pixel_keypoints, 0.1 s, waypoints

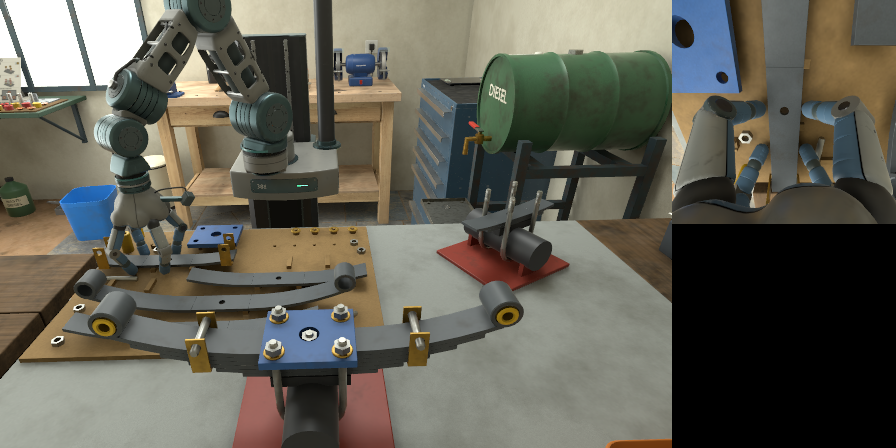R -382 72 867, 2 89 46, -69 35 -64, 72, tips 0 -45 158, 45 0 158, 0 45 158, -45 0 158. Base. Camera 487, -2 -89 -46

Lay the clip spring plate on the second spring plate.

R305472500338538498299562502t500506500i495500500m500495500r505500500 B500500500
